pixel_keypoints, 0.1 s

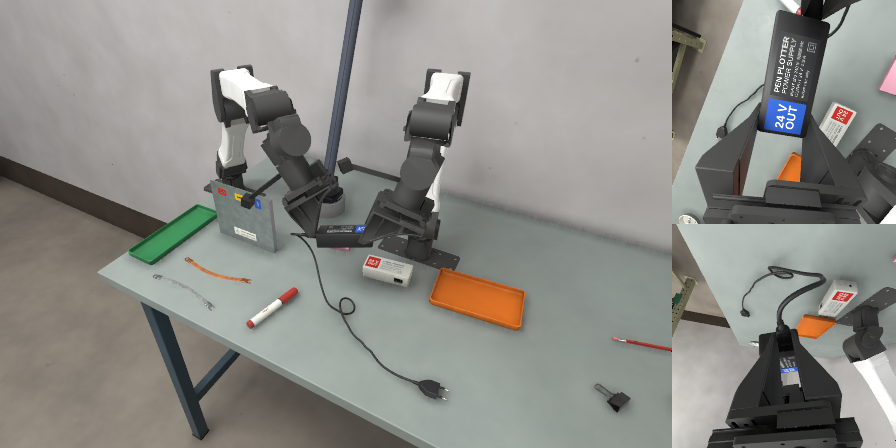R -51 13 848, 53 81 26, 14 -38 91, 17. L 56 18 821, -36 84 39, 17 -36 92, 50. Camera 693, 0 -80 -59

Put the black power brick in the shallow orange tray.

R440434501473513507476505495 L553431500529505495526522506
